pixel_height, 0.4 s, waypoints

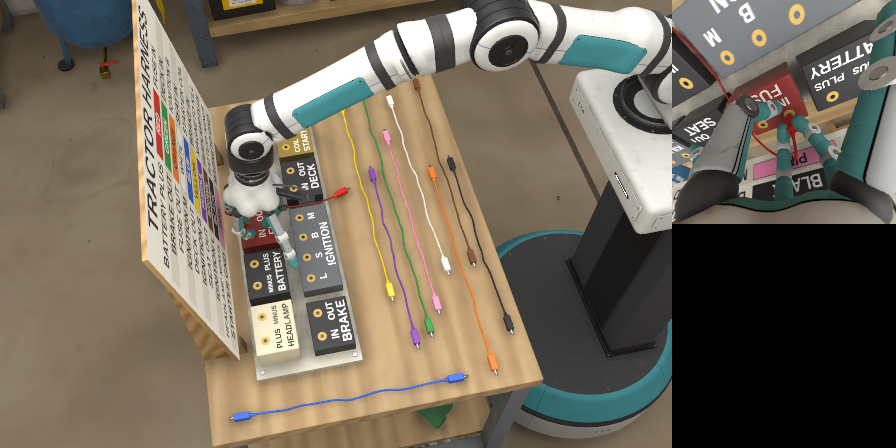R -202 1079 710, -9 99 -3, -93 -10 -35, 19, tips 0 -18 147, 112 -36 129, 11 14 146, -11 14 146, -112 -37 130. Base. Camera 1171, -4 84 55, 100 5 0

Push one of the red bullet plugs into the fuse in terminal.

R257226083500500499485i500500500m481497492r520494491l498499498 B500500500
